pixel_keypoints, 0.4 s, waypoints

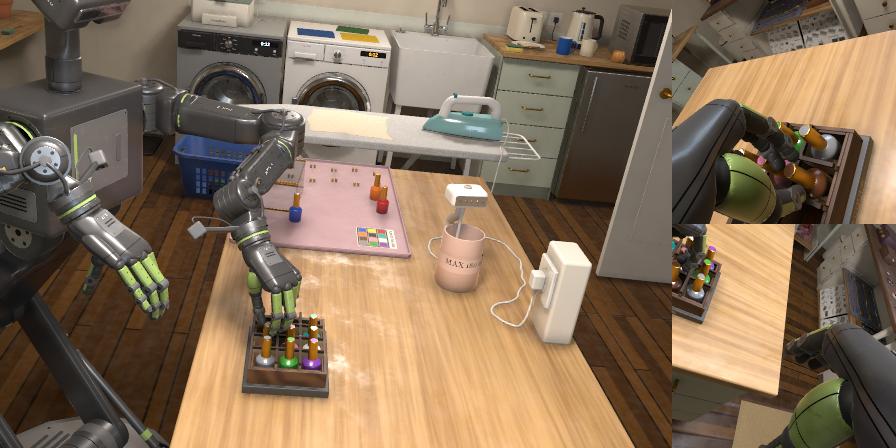R -309 106 1070, -10 91 41, 97 19 -18, 96, tips 15 -12 123, 21 106 124, 4 106 125, -13 107 122, -28 104 102. L -116 173 1273, -4 94 34, -72 -26 65, 20, tips 15 -29 125, 24 -64 126, 6 -64 125, -10 -39 63, -22 -40 57. Base. Camera 1626, 11 -91 -41

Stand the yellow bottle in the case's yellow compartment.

R288496499254594500326618500t500500500 L442514518433602519450615517t500502500i500498500m500498500r500500503l501500502 B500500500
